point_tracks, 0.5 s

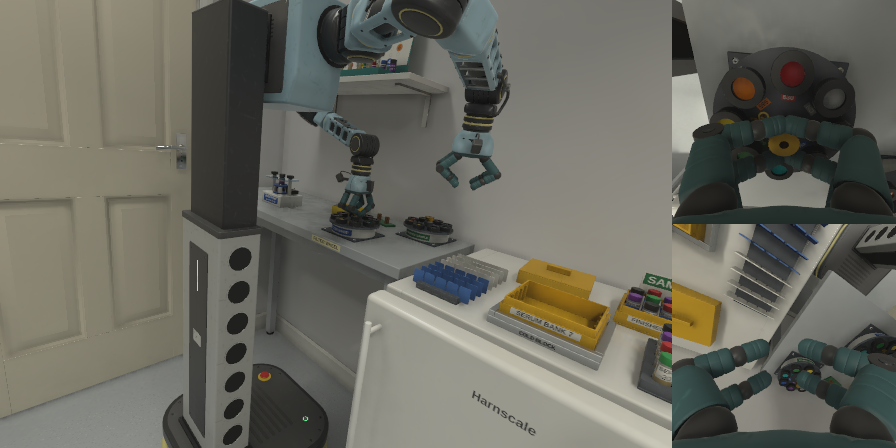R 291 -79 766, -6 91 41, -96 -17 24, 24, tips 18 -20 109, 19 20 109, -19 20 109, -19 -20 109. L 59 -19 1028, -11 96 25, 66 -11 74, 0, tips 19 5 107, 19 -3 107, -19 -5 108, -19 6 109. Base. Camera 1130, 11 -96 -25
0: (473.6, 135.6, 0.717)
1: (471.7, 190.1, 0.760)
2: (451.7, 187.3, 0.771)
3: (0.018, -0.020, 0.109)
4: (0.019, 0.020, 0.109)
5: (-0.019, 0.020, 0.109)
6: (-0.019, -0.020, 0.109)
10: (359.0, 178.3, 0.998)
11: (355.9, 216.7, 1.035)
12: (351.9, 217.3, 1.021)
13: (0.019, 0.005, 0.107)
14: (0.019, -0.003, 0.107)
15: (-0.019, -0.005, 0.108)
16: (-0.019, 0.006, 0.109)
base: (0.000, 0.000, 0.000)

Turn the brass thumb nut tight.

0: (473.3, 135.4, 0.716)
1: (471.4, 189.9, 0.760)
2: (451.5, 187.2, 0.770)
4: (0.019, 0.019, 0.109)
10: (358.5, 178.1, 0.998)
11: (352.5, 215.3, 1.047)
12: (354.7, 218.5, 1.008)
13: (0.019, 0.018, 0.109)
14: (0.019, -0.018, 0.109)
15: (-0.019, -0.017, 0.109)
16: (-0.019, 0.018, 0.109)
